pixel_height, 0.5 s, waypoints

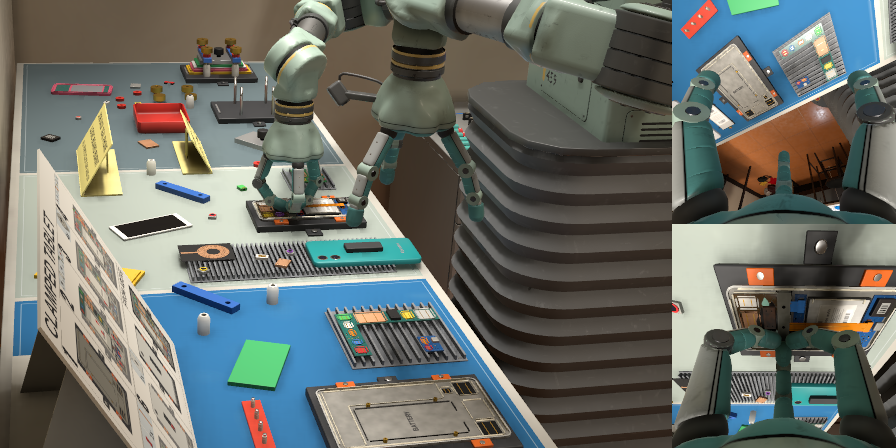R -32 675 1633, 1 100 -4, 96 -2 -27, 2, tips 0 -12 133, 9 6 133, -3 1 130. L 109 475 1204, 0 100 0, -22 0 97, 142, tips 0 82 147, 71 -41 147, -71 -41 147. Base. Camera 696, 2 39 92, 100 -6 0

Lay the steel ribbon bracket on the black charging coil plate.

R290196045505496502498t500505496i491494494m504498497 L405198221500500500500 B500500500
